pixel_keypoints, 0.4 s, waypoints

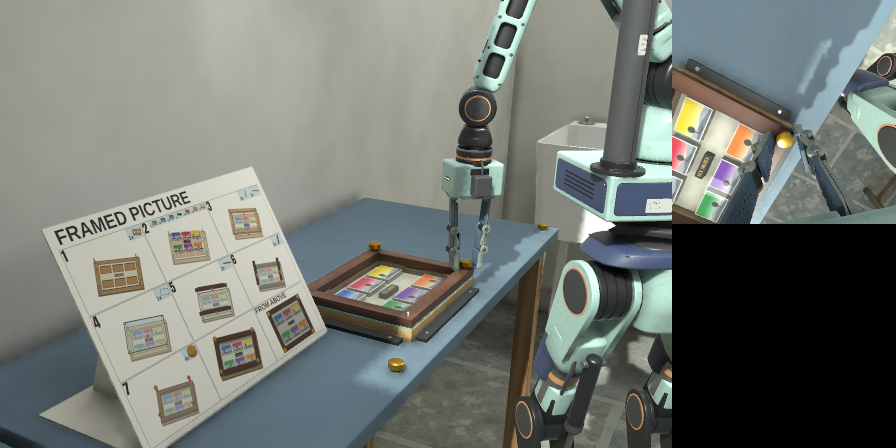R 242 62 1379, -2 96 29, 97 -5 23, 32. Base. Camera 516, 2 -96 -29

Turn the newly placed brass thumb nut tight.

R633456500620549502636548498 B500500500
